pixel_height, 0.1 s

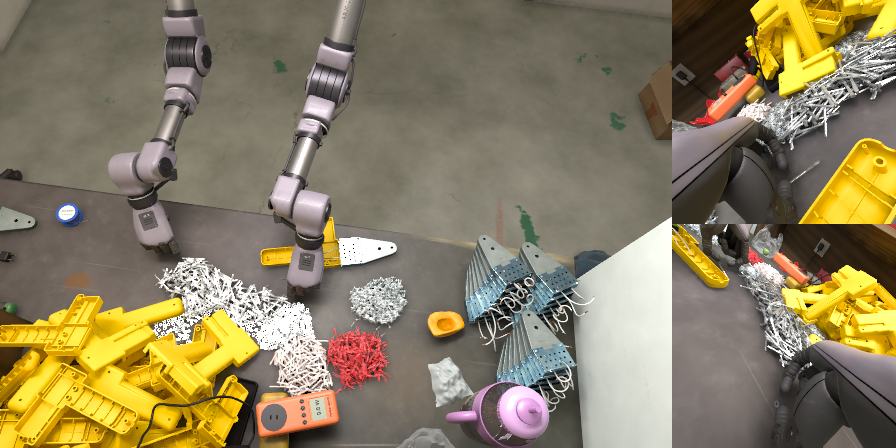R -379 1123 468, 0 100 0, 35 0 -94, 7, tips 16 31 108, 22 62 110, 5 44 74, -11 40 66, -27 37 60. L -55 1122 367, 0 100 0, 18 0 98, 4, tips 16 -33 109, 22 -60 110, 5 -44 75, -11 -40 66, -27 -38 59. Base. Camera 1132, 3 91 42, 100 -3 0

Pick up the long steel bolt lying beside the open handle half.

R171242006500500500501t500500500i500501500m500500500r500500500l500500500 L299281006500500500501t500500500i500500500m500500500r500500500l500500500 B500500500
